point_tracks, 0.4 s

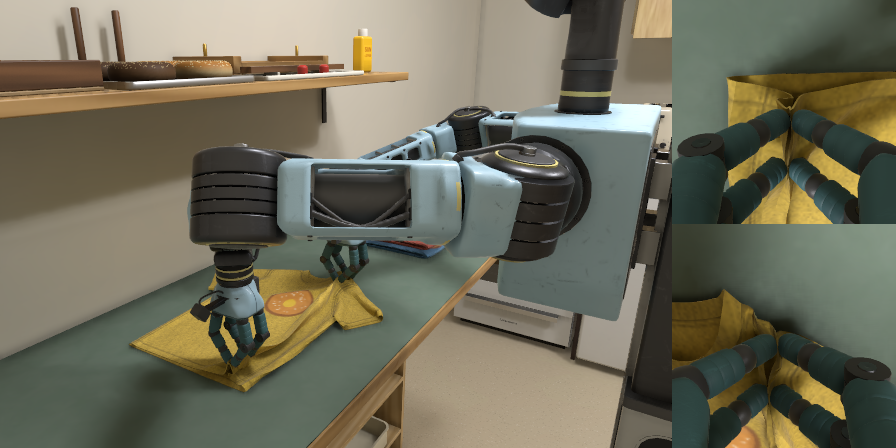R 24 115 1129, 1 95 31, 85 16 -51, 0, tips 18 -11 130, 19 4 130, -19 -2 128, -19 -17 129. L -160 217 852, 1 95 32, -85 -16 51, 0, tips 19 12 130, 19 -4 131, -19 -5 132, -19 11 132. Base. Camera 1315, -1 -95 -32
0: (345.6, 223.3, 1.091)
1: (341.9, 273.3, 1.134)
2: (349.5, 275.2, 1.124)
3: (0.018, -0.011, 0.130)
4: (0.019, 0.004, 0.130)
5: (-0.019, -0.002, 0.128)
6: (-0.019, -0.017, 0.129)
10: (234.9, 287.1, 0.814)
11: (235.7, 350.0, 0.857)
12: (244.6, 353.4, 0.847)
13: (0.019, 0.012, 0.130)
14: (0.019, -0.004, 0.131)
15: (-0.019, -0.005, 0.132)
16: (-0.019, 0.011, 0.132)
base: (0.000, 0.000, 0.000)

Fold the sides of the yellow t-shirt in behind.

0: (345.7, 223.3, 1.091)
1: (341.9, 273.3, 1.134)
2: (349.5, 275.2, 1.124)
3: (0.019, 0.013, 0.115)
4: (0.019, -0.034, 0.101)
5: (-0.019, -0.032, 0.102)
6: (-0.019, 0.017, 0.109)
10: (240.4, 293.6, 0.829)
11: (240.9, 355.1, 0.872)
12: (249.6, 358.5, 0.862)
13: (0.019, -0.015, 0.115)
14: (0.019, 0.033, 0.100)
15: (-0.019, 0.034, 0.099)
16: (-0.019, -0.030, 0.101)
